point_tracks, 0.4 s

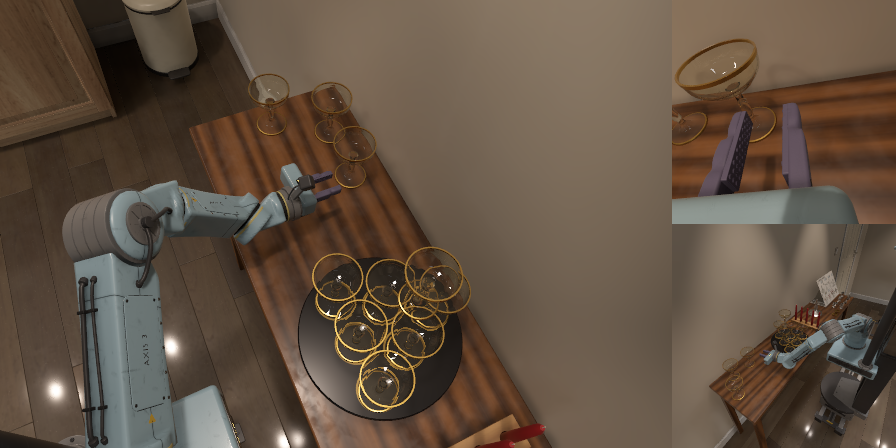R -4 -73 1040, 87 -33 37, 47 79 -39, 28. Camera 980, 6 -48 -88
0: (279.8, 205.9, 0.995)
1: (327.4, 178.5, 1.049)
2: (338.3, 196.4, 1.030)

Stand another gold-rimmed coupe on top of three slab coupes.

0: (278.6, 201.2, 1.043)
1: (318.7, 170.3, 1.103)
2: (331.7, 185.8, 1.086)
